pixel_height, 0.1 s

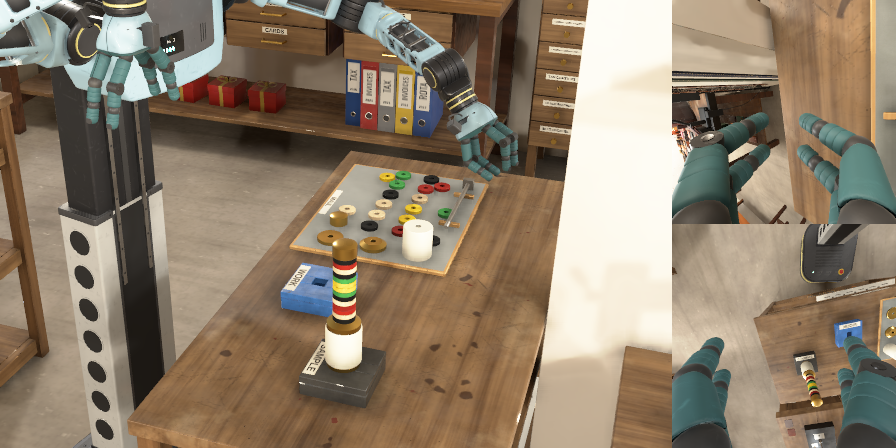R -287 500 1305, 0 100 0, 52 0 86, 112, tips 19 -66 131, 19 66 131, -19 66 131, -19 -66 131. L 328 791 1727, 51 76 -40, -67 64 37, 28, tips 19 22 131, 19 -22 131, -19 -22 131, -19 22 131. Base. Camera 953, 0 47 88, 100 -1 0

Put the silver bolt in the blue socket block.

R133102452t500500500i500500500m500500500r500500500 L484160161518483530501t500501501i500500500m500500500r500500500 B500500500
